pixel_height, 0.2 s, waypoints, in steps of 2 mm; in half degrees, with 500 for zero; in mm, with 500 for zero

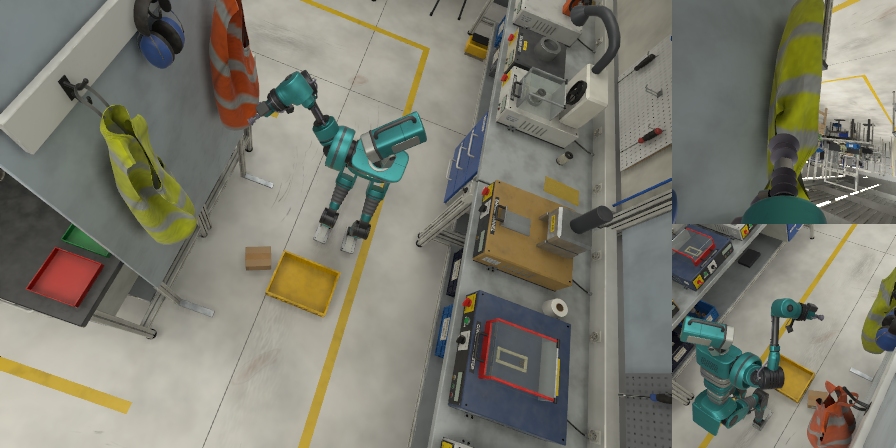R -96 955 719, -71 64 -31, 61 34 -71, 40. Camera 2356, 17 91 38, 98 -18 0

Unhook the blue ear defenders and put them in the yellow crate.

R244110712489507514500
